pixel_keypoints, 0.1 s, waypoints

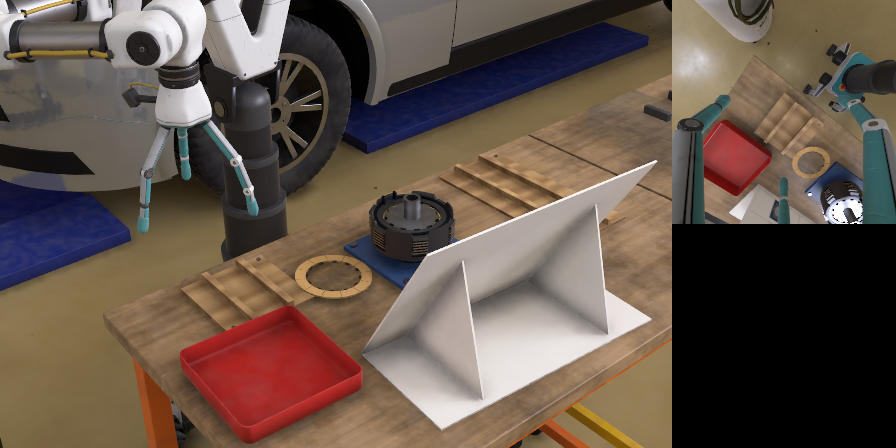R -221 -34 1442, 2 85 53, 70 -39 60, 175, tips 0 -96 200, 83 48 200, -83 48 200. Base. Camera 906, -3 -85 -53

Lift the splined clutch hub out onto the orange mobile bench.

R348364500305503500405433499 B506519500
